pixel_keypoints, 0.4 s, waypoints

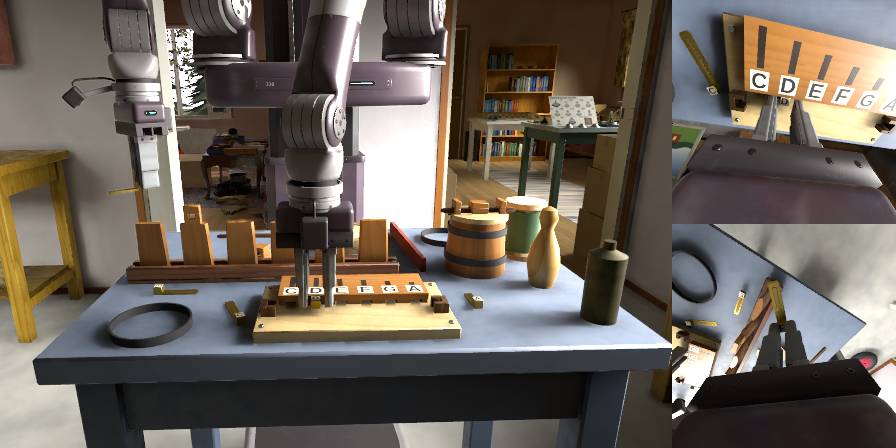R -308 -72 764, 1 96 27, -66 -20 72, 11. L -26 94 619, 0 96 27, 100 -1 3, 22. Base. Camera 299, -1 -96 -28

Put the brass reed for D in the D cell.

R303320501314434506309431495 L464411477482548480449550476 B500500500
